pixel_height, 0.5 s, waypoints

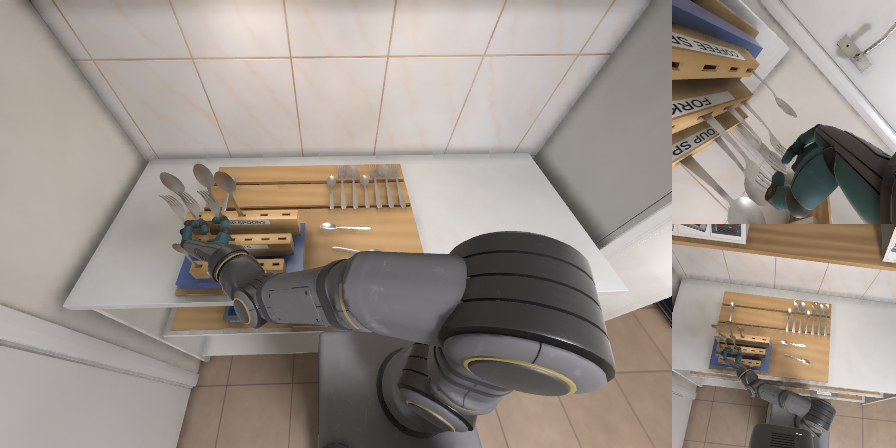R -243 394 312, -16 2 99, -99 1 -16, 7, tips 15 26 90, 15 53 91, 6 37 62. Base. Head -2 53. Camera 595, 0 80 60, 100 0 0

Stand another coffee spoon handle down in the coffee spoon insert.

R208215204500500500501t500500500i500500500m500500500 B500504500
